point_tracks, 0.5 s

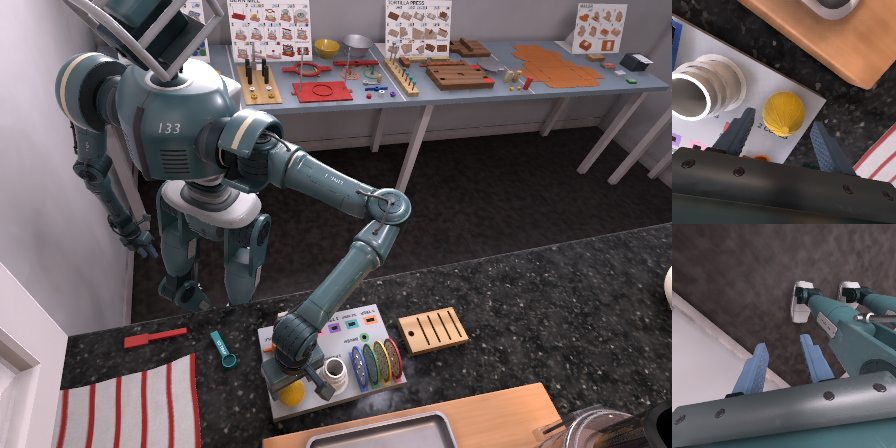R -754 124 1567, 16 68 72, 97 2 -24, 40. L -91 332 801, -11 68 72, -84 32 -43, 69. Base. Camera 1814, 12 -66 -74
0: (132.6, 234.1, 1.481)
1: (142.1, 253.4, 1.575)
2: (154.9, 254.0, 1.560)
10: (292.5, 358.3, 0.714)
11: (271.1, 394.4, 0.781)
12: (309.5, 373.1, 0.820)
base: (0.000, 0.000, 0.000)

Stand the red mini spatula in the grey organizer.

0: (132.7, 234.2, 1.482)
1: (142.2, 253.4, 1.575)
2: (154.9, 254.0, 1.560)
10: (292.8, 349.9, 0.688)
11: (270.7, 388.0, 0.755)
12: (310.3, 366.2, 0.794)
